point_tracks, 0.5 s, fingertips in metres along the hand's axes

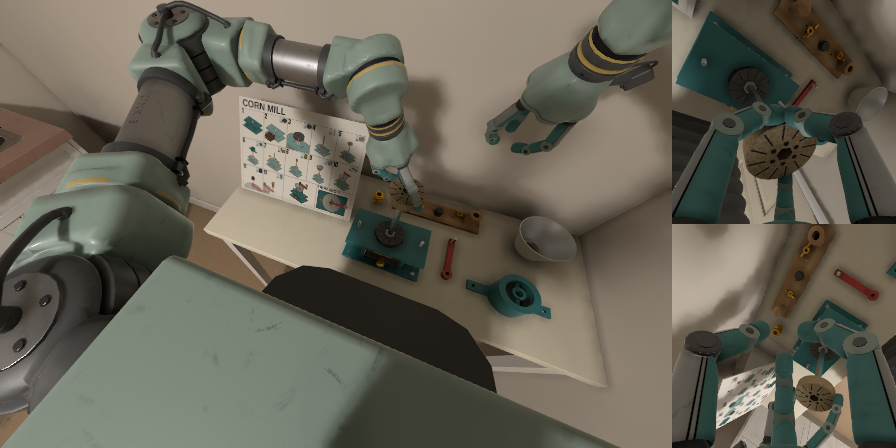R 321 -162 415, 7 21 97, -42 89 -16, 30, tips 0 -23 147, 19 12 146, -20 12 146. L 139 -103 499, 37 39 84, 61 -79 9, 50, tips 0 7 144, 6 -2 144, -75 -41 144. Base. Camera 638, 0 -53 -85
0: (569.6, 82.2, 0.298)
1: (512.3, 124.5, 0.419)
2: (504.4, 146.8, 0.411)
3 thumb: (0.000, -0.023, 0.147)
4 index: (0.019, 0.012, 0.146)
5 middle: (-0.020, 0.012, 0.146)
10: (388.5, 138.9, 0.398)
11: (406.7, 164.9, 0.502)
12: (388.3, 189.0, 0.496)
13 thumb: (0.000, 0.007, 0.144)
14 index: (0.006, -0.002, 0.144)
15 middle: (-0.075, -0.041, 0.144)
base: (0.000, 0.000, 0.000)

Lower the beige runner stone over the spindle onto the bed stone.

0: (569.5, 82.2, 0.298)
1: (512.2, 124.6, 0.419)
2: (504.4, 146.8, 0.411)
10: (386.4, 148.1, 0.417)
11: (402.7, 174.0, 0.521)
12: (388.2, 192.3, 0.516)
13 thumb: (-0.002, -0.007, 0.136)
14 index: (-0.017, -0.003, 0.132)
15 middle: (-0.037, -0.020, 0.151)
